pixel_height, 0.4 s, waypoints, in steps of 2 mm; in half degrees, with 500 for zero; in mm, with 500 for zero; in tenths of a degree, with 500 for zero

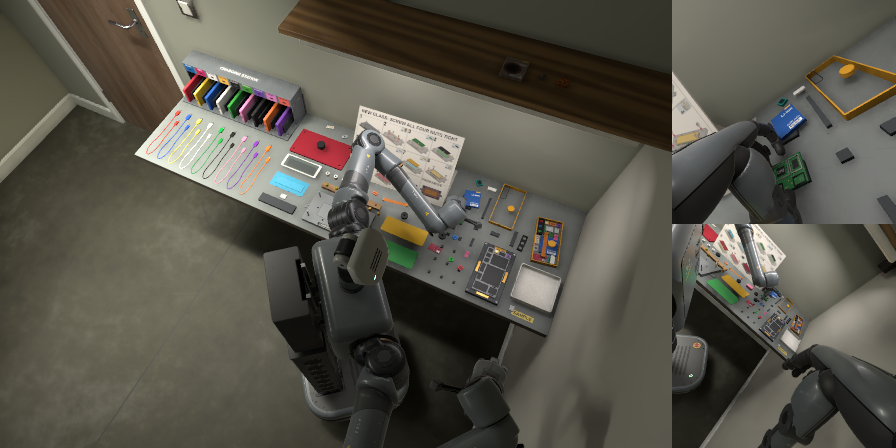R 236 1124 159, 1 97 -24, 50 21 84, 96, tips 17 -13 122, 29 106 123, 6 107 125, -18 107 121. L 321 1495 815, 0 100 0, -31 0 -95, 30, tips 17 -15 108, 27 -78 109, 6 -44 75, -13 -40 66. Base. Camera 2304, -7 88 47, 100 8 0

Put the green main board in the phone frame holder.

R477389590t500500500i500500500r500500500 L455216404500500500493t500495500i499505500m500500500r500500500 B500500500
